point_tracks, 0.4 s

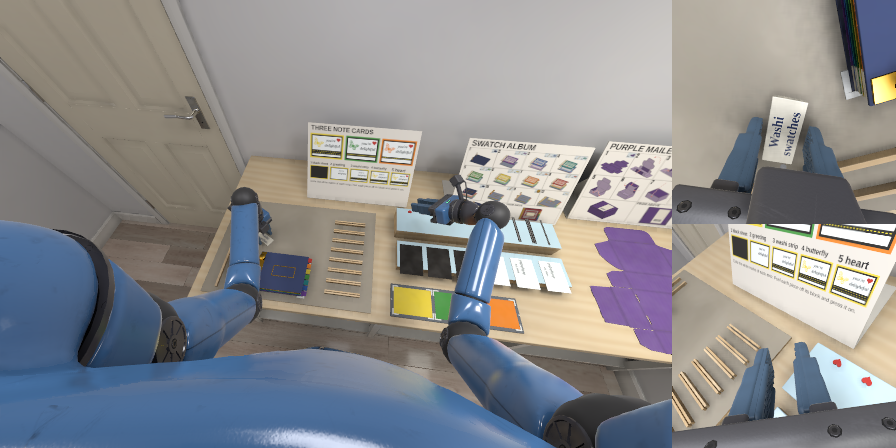R 267 -61 807, -57 -18 80, 76 -49 43, 22. L -275 46 941, 0 54 84, -60 67 -43, 42. Base. Head 11 57. Camera 843, 0 -54 -84
0: (452.5, 209.2, 0.711)
1: (413.4, 207.1, 0.798)
2: (421.5, 201.2, 0.816)
10: (253.4, 217.5, 0.840)
11: (256.2, 241.0, 0.928)
12: (268.2, 229.7, 0.955)
base: (0.000, 0.000, 0.000)
head: (0.199, 0.999)

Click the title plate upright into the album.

0: (452.5, 209.2, 0.711)
1: (413.4, 207.2, 0.798)
2: (421.5, 201.2, 0.816)
10: (253.8, 218.0, 0.843)
11: (260.5, 237.6, 0.940)
12: (264.6, 233.6, 0.949)
head: (0.198, 0.999)
